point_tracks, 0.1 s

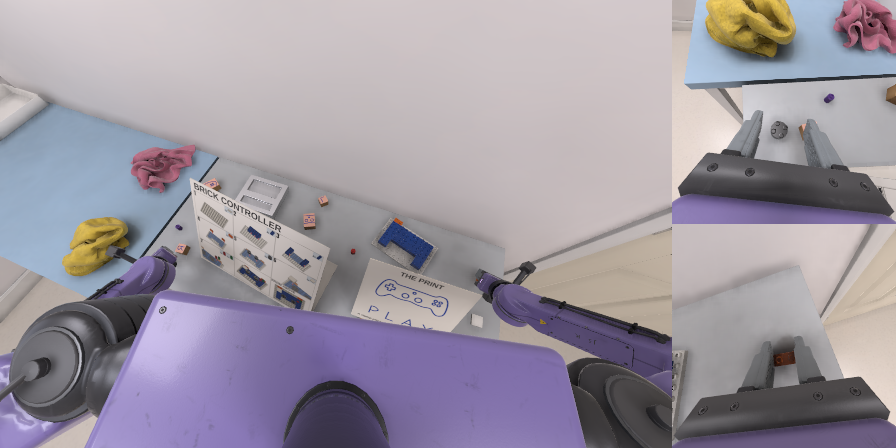R 476 167 745, 28 -10 96, 87 44 -21, 30. L -539 106 710, -56 -6 83, 60 -72 35, 58. Base. Head 8 64. Camera 769, 0 -44 -90
0: (500.1, 289.9, 0.631)
1: (477.3, 272.0, 0.750)
2: (493.3, 279.8, 0.740)
10: (153.3, 266.7, 0.611)
11: (167.4, 248.3, 0.724)
12: (145.1, 268.2, 0.697)
base: (0.000, 0.000, 0.000)
head: (0.141, 1.118)

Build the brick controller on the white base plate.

0: (502.4, 289.4, 0.620)
1: (483.9, 273.8, 0.737)
2: (490.4, 276.9, 0.733)
10: (153.3, 266.7, 0.611)
11: (167.4, 248.3, 0.724)
12: (145.2, 268.2, 0.697)
